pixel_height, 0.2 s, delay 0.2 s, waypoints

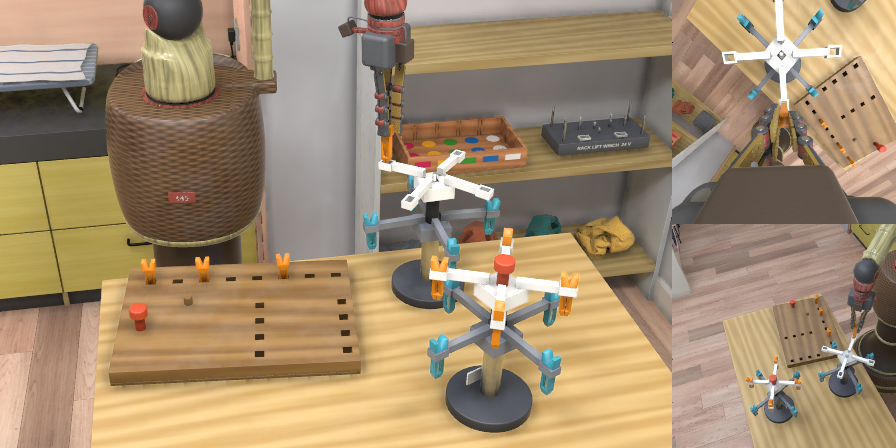R 90 731 1484, 3 100 -2, -53 0 -85, 13. Camera 1059, 0 54 84, 100 0 0

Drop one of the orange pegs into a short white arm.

R386130314500500500496
